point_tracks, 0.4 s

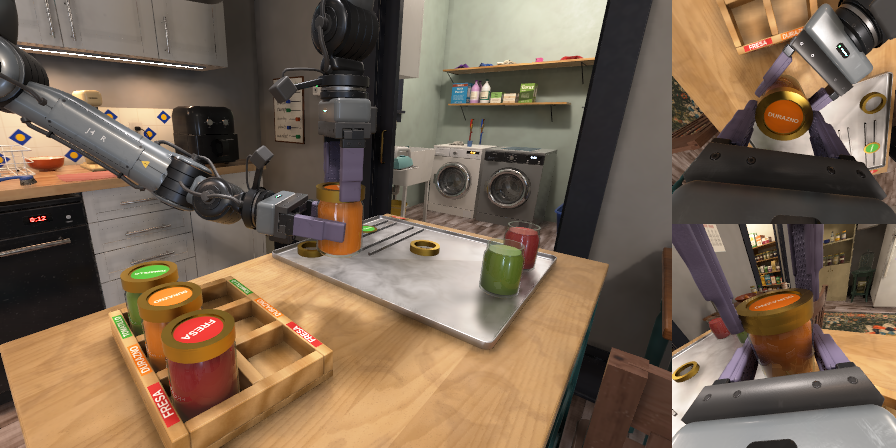R 10 -1 530, 96 17 -20, -24 28 -93, 71. L 8 -55 514, -2 95 30, -28 -29 91, 72. Base. Camera 330, 1 -95 -30
0: (269.4, 209.4, 0.553)
1: (347.9, 214.8, 0.572)
2: (334.6, 231.5, 0.487)
10: (342.0, 100.6, 0.478)
11: (331.7, 180.4, 0.556)
12: (350.0, 192.6, 0.472)
base: (0.000, 0.000, 0.000)

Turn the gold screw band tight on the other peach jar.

0: (267.4, 209.9, 0.550)
1: (347.2, 212.6, 0.584)
2: (332.9, 233.9, 0.477)
10: (342.0, 99.9, 0.477)
11: (333.7, 180.5, 0.550)
12: (347.5, 191.0, 0.476)
